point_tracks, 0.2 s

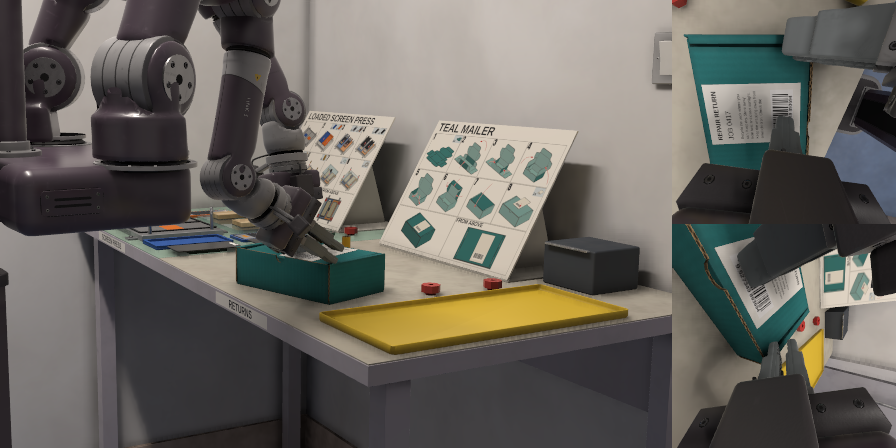R -9 42 1477, 66 49 57, 46 -86 20, 11. L -65 36 1553, 12 99 -1, -80 9 -59, 0. Base. Camera 352, 1 -99 -15
0: (276.8, 212.0, 1.408)
1: (325.0, 258.2, 1.474)
2: (334.0, 241.3, 1.480)
10: (287.6, 173.0, 1.554)
11: (290.9, 245.4, 1.547)
12: (300.9, 244.2, 1.559)
base: (0.000, 0.000, 0.000)

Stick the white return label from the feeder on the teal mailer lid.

0: (277.3, 213.8, 1.410)
1: (324.6, 261.0, 1.475)
2: (334.3, 243.3, 1.482)
10: (286.2, 174.3, 1.554)
11: (288.9, 246.8, 1.546)
12: (298.8, 245.7, 1.558)
